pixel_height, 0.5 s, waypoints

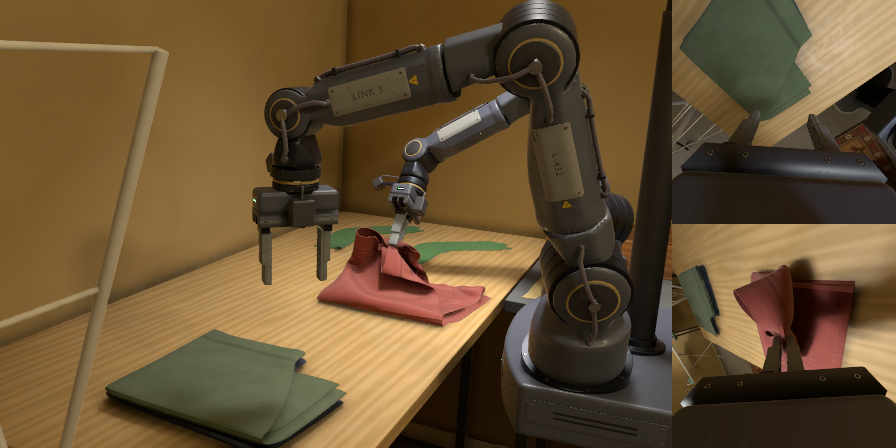R 143 396 1488, -27 79 -54, 37 61 70, 7. L -50 296 927, 0 100 0, 95 -1 31, 68. Base. Camera 507, 1 23 97, 100 -3 0

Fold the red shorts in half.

R399251079485500508497 L294272211 B500500500
